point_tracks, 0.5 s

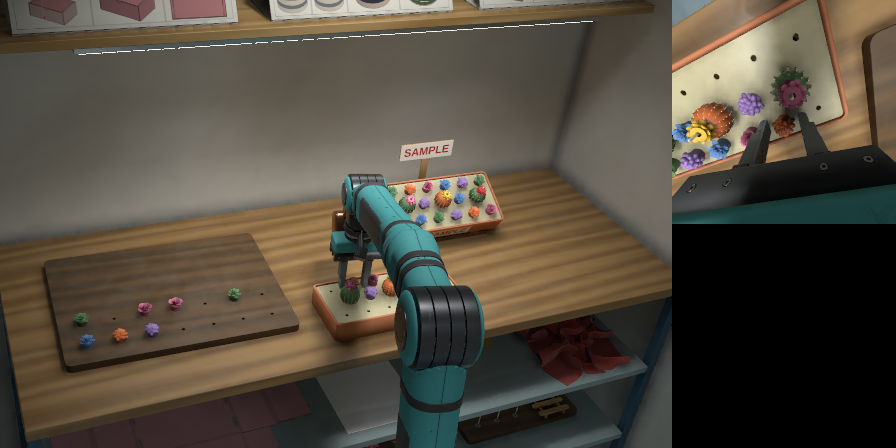R 37 126 1904, -10 84 54, -97 4 -24, 40. Base. Camera 1190, 10 -84 -54
0: (358.2, 235.1, 1.839)
1: (365.0, 279.7, 1.911)
2: (338.8, 281.3, 1.897)
base: (0.000, 0.000, 0.000)

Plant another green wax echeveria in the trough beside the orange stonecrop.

0: (353.3, 209.3, 1.802)
1: (361.1, 255.8, 1.874)
2: (333.0, 257.3, 1.858)
